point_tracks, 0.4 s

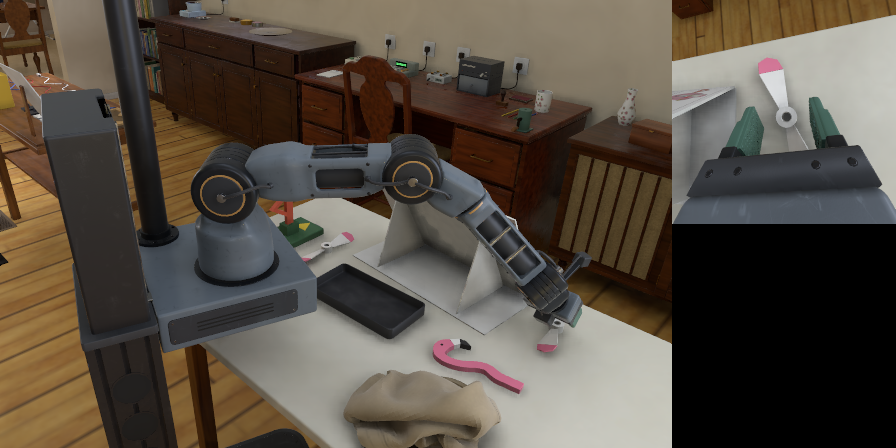R 472 183 1194, 49 38 78, 72 34 -61, 58. Base. Camera 1556, 1 -88 -47
0: (547.3, 293.7, 1.100)
1: (541.1, 301.9, 1.218)
2: (576.3, 317.8, 1.170)
base: (0.000, 0.000, 0.000)

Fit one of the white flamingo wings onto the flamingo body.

0: (547.5, 301.8, 1.123)
1: (541.5, 309.0, 1.241)
2: (576.0, 324.9, 1.193)
